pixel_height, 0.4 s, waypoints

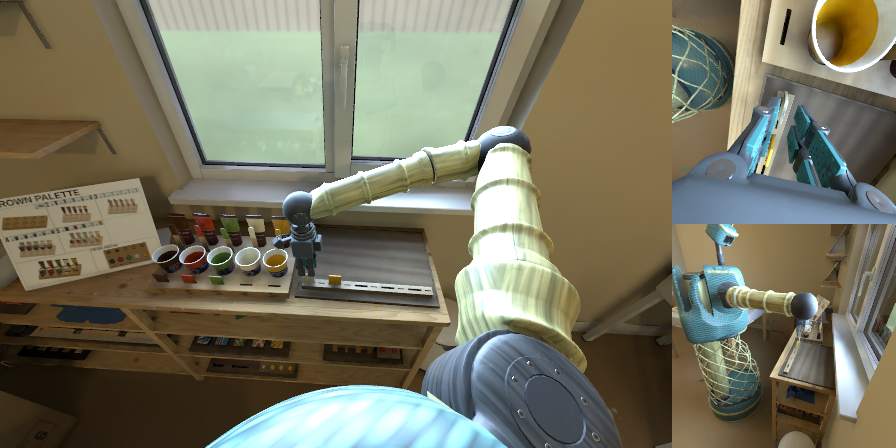R -89 631 501, 0 100 0, 9 0 100, 22. Base. Head -37 42. Camera 736, 0 67 74, 100 0 0

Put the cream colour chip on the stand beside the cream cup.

R307273075501499500494 B500500500
